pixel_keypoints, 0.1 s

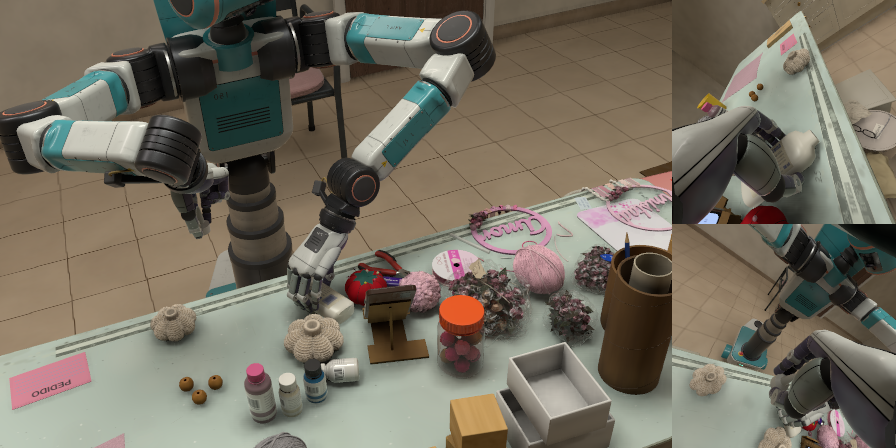R -213 -2 1111, 8 80 59, 2 -59 80, 17, tips 15 29 122, 24 59 122, 7 62 123, -8 29 65, -17 31 57. L -43 124 1289, 8 81 59, 74 -44 51, 47, tips 16 -16 122, 20 -77 123, 4 -78 123, -13 -77 119, -28 -76 107. Camera 876, -8 -81 -59

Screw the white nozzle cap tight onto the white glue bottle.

R348399500363503505365491495t501518494i498493498m499488495r500500499l500500501 L468505487485575485464594491t502469490i500522496m500514497r500505499l500505501
